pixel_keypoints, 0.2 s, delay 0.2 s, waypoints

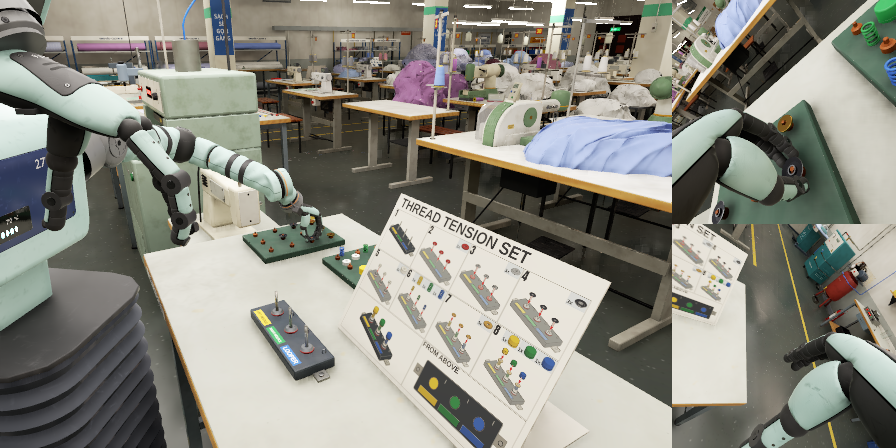R -153 -2 314, 1 93 37, 99 5 -14, 81, tips 13 -10 103, 18 89 104, 3 90 105. L -70 37 1275, 3 92 39, -71 29 -64, 19, tips 13 -24 105, 20 -54 105, 5 -56 105. Base. Camera 1336, -1 -93 -37

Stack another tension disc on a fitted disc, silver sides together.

R245217498218490498350499498 L473456499472518502478514495t500491498i499503499m500505499 B500500500
